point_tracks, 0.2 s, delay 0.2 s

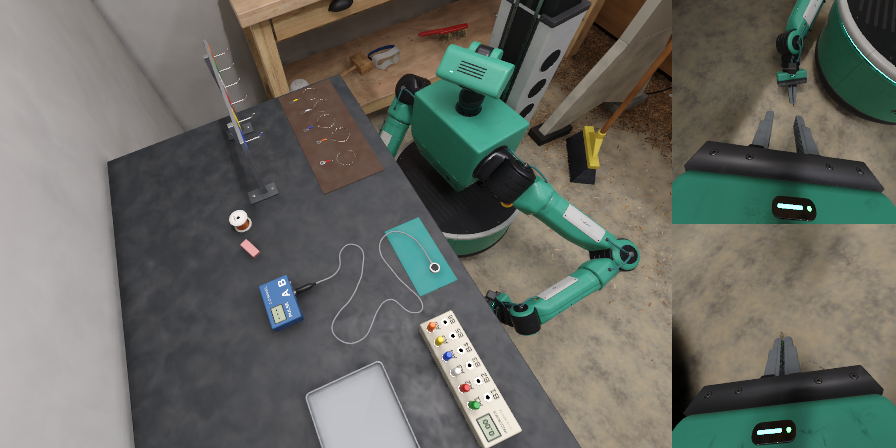R 432 285 1553, 70 60 39, -48 80 -36, 3. L 476 271 1218, -38 -4 92, 75 -60 28, 30. Camera 1560, -11 -47 -88
0: (415.6, 272.4, 1.506)
1: (433.0, 284.9, 1.557)
2: (431.0, 289.4, 1.548)
10: (499.3, 310.0, 1.107)
11: (475.9, 295.8, 1.225)
12: (466.7, 305.4, 1.211)

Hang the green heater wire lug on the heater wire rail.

0: (415.7, 271.5, 1.498)
1: (433.1, 283.9, 1.550)
2: (431.0, 288.7, 1.541)
